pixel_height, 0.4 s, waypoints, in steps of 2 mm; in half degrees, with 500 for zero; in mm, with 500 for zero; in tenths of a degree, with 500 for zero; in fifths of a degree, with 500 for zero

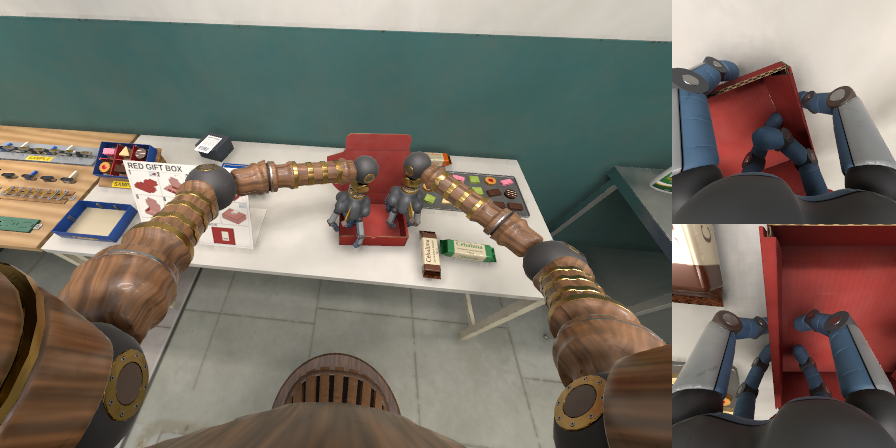R 249 812 588, 0 100 1, -69 0 72, 45, tips 0 -32 179, 34 -1 179, -1 33 179, -32 0 178. L 36 798 549, -18 98 -3, -89 -17 -43, 29, tips 0 35 180, 90 -1 178, 3 -13 179, 26 0 113. Base. Head 5 55. Camera 1683, 0 82 57, 100 0 0

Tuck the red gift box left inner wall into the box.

R397221428499500497501t500501501i508502505m507501501r500500501 L344225439499497507504t500498499i500501501m492493501r500500500 B500500500 E500500
